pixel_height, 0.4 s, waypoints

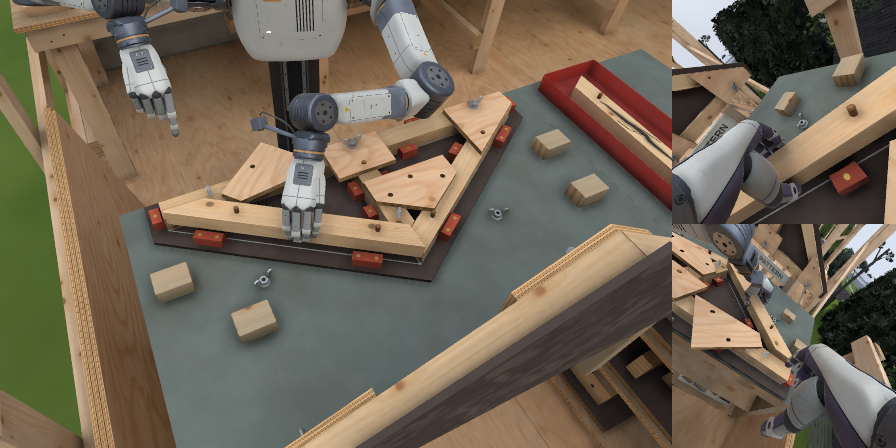R -331 644 758, 0 100 0, 42 0 -91, 59, tips 15 -4 124, 15 97 126, 6 44 74, -10 41 66, -22 39 59. L -70 764 573, -2 99 -12, 16 12 98, 45, tips 15 -14 125, 21 -74 126, 4 -74 126, -13 -75 122, -27 -76 109. Camera 817, 1 80 60, 100 -1 0

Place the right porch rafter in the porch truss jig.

R167114173500500500501t500499500m500500500r500500499l500500499 L296227036500500500485t500473495i500513497m501508498r500503499l500500500
